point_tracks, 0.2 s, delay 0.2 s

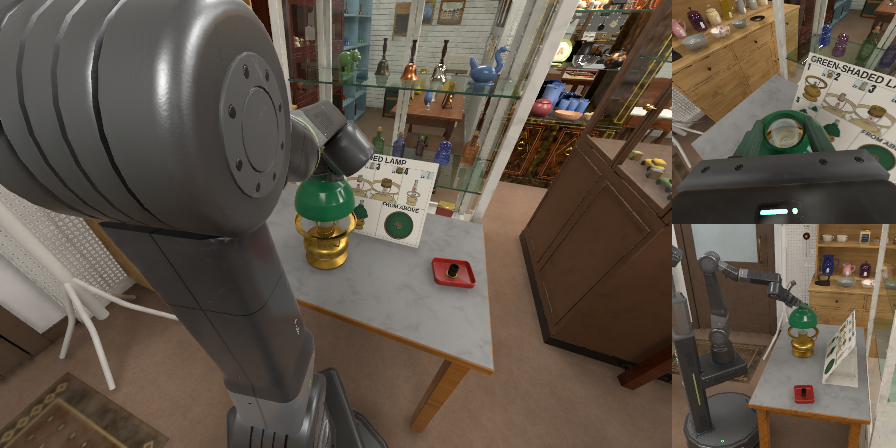R -33 -150 689, -27 -7 96, 95 -20 25, 58. Camera 643, 0 -78 -62
0: (334.5, 159.9, 0.574)
1: (308.8, 169.7, 0.679)
2: (336.3, 165.5, 0.699)

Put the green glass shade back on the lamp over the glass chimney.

0: (334.5, 175.4, 0.597)
1: (311.7, 182.2, 0.705)
2: (334.4, 178.5, 0.721)
